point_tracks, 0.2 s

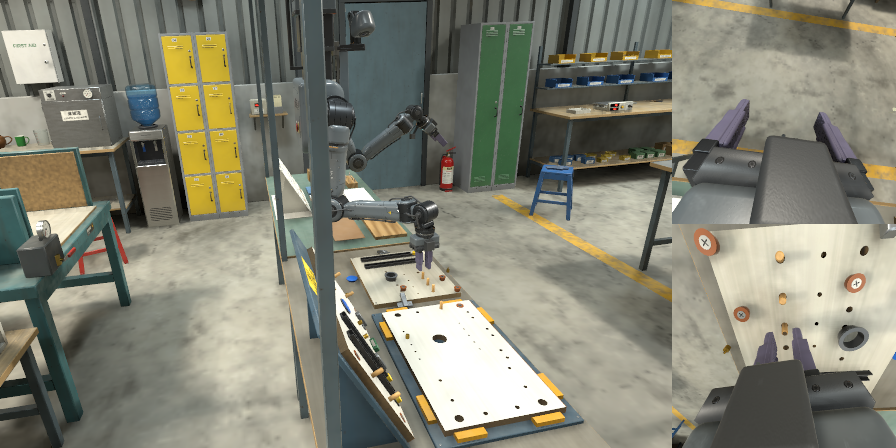R 318 152 1615, 4 93 37, -95 15 -28, 25. L 524 -422 2244, 70 58 42, 19 42 -89, 94. Base. Camera 821, -4 -93 -37
0: (423.7, 234.4, 1.570)
1: (428.1, 263.7, 1.621)
2: (417.0, 265.9, 1.608)
10: (424.1, 123.5, 2.193)
11: (443.2, 142.4, 2.193)
12: (434.3, 136.7, 2.294)
base: (0.000, 0.000, 0.000)

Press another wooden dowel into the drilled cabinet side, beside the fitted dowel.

0: (423.6, 235.6, 1.572)
1: (428.0, 264.7, 1.623)
2: (416.9, 267.0, 1.610)
10: (424.1, 123.5, 2.193)
11: (443.2, 142.5, 2.193)
12: (434.3, 136.7, 2.294)
